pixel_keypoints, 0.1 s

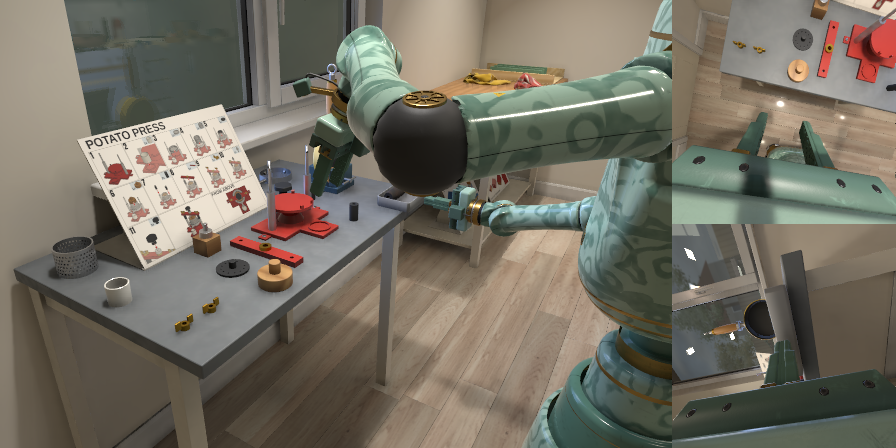R 258 -64 1396, -81 -24 53, 1 91 42, 0. L -14 -68 827, -29 77 57, 54 -36 76, 46. Base. Camera 1312, 1 -91 -42

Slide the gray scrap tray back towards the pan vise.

R630475507589455506588469508 L513339500 B500500500
